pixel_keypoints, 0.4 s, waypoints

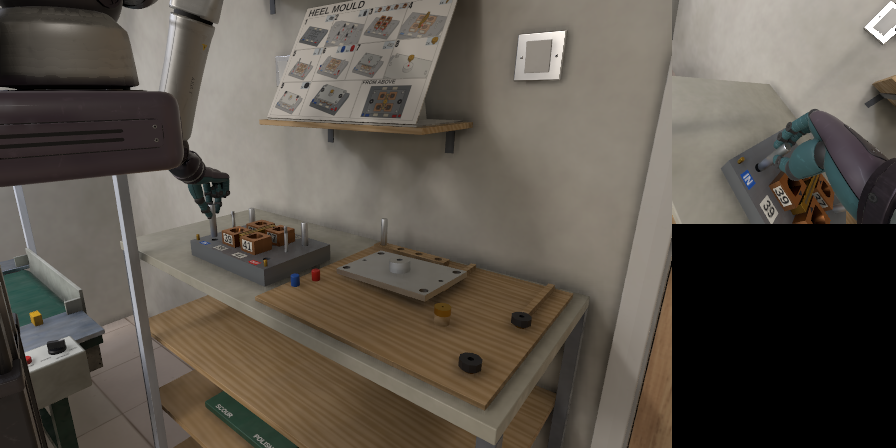R -298 -33 1024, 8 84 54, 18 -54 82, 8, tips 15 34 124, 25 56 125, 7 57 125, -10 43 56, -22 41 51. Base. Camera 380, -1 -96 -29

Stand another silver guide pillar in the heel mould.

R363413497373483503377476496t501520493i498492497m499492496r500499500l500500500 B500500500
